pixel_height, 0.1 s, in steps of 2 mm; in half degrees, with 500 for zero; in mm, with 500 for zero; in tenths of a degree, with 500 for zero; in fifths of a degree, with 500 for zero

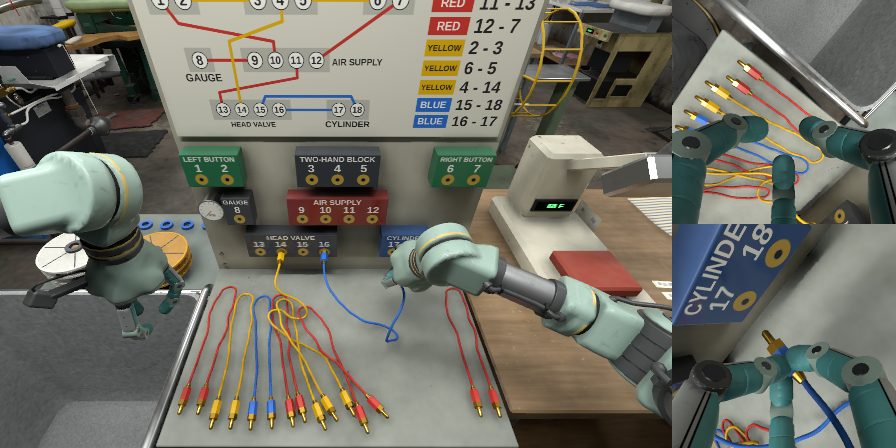R 133 535 470, -12 81 58, 14 59 -79, 2, tips 0 -3 142, 11 4 145, -12 5 145. L -287 431 293, -13 99 4, -93 -14 34, 27, tips 0 21 147, 19 -11 147, -19 -11 146. Base. Head 0 40. Camera 1531, 0 65 76, 100 0 0

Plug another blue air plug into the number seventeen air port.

R396267496502498499498t500507496i483492489m516493491 L147313550500500500501t500501500i500499500m500500500 B500500500
